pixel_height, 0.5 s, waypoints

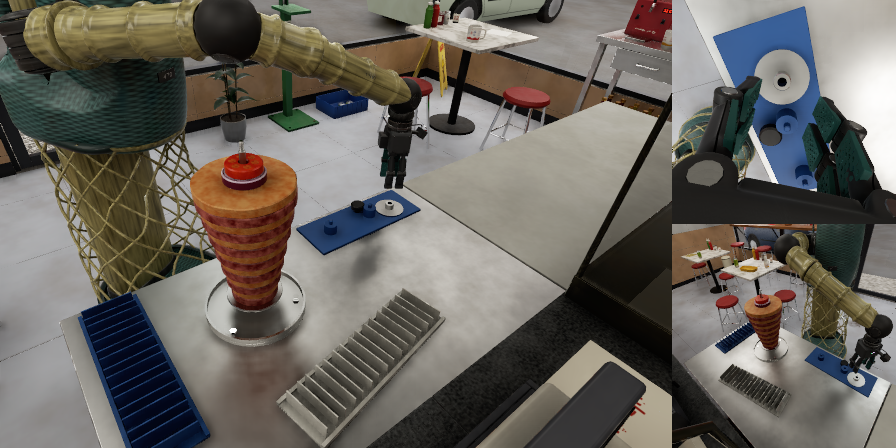R 185 623 1048, -1 100 -2, 9 -2 -100, 55. Camera 744, 3 60 80, 100 -5 0

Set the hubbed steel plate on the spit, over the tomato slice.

R392181099503499499500
